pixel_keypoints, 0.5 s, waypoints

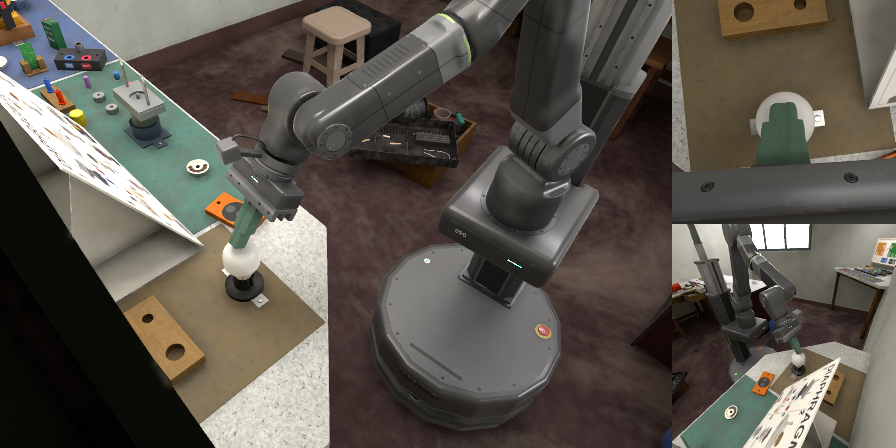R -146 22 752, -46 80 39, -66 -60 46, 0. Camera 705, 7 -67 -74

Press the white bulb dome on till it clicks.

R451400476431522467407486493
